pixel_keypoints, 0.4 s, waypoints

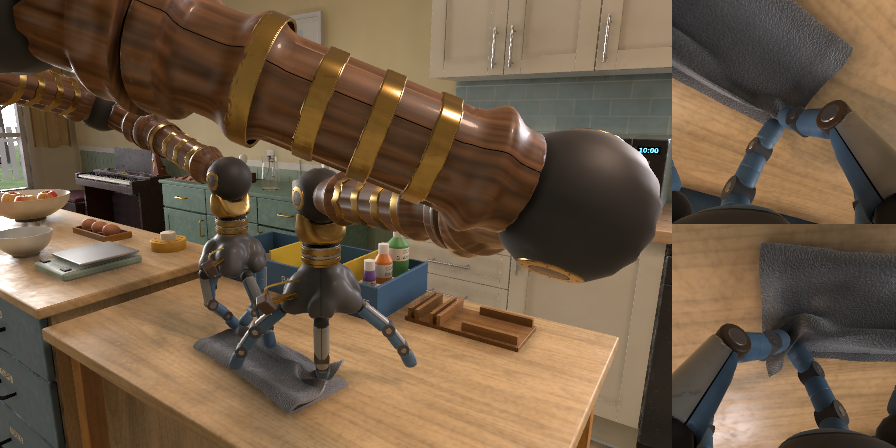R -21 233 782, 1 97 23, -1 -23 97, 2, tips 0 -5 175, 138 0 162, 2 16 178, -139 0 161. L -196 191 961, 0 97 23, -81 13 -57, 0, tips 0 5 175, 139 0 161, 0 -15 178, -139 0 161. Base. Camera 437, 0 -97 -23

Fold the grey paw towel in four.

R484621501485728504485721498t500510493i501500500m498488494r500500500 L397565500396652502402650498t500490493i500500500m501513493r500500500 B500500500
